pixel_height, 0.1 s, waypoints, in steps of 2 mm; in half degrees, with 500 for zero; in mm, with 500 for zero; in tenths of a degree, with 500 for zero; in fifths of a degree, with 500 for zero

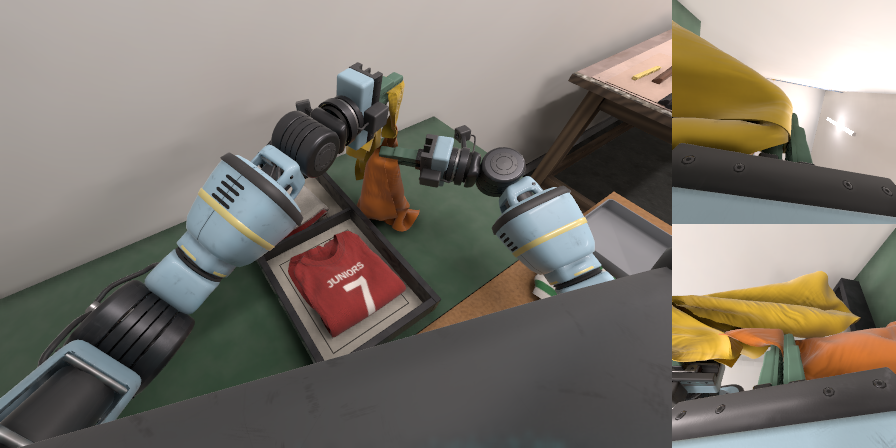R 101 401 490, -92 10 38, 24 91 34, 3. L 96 262 500, 66 -2 75, 2 -100 -4, 5. Base. Head -15 52. Camera 1398, 0 79 61, 100 0 0

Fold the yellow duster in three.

R385153498505499498498 L393082568503500504495 B500500500
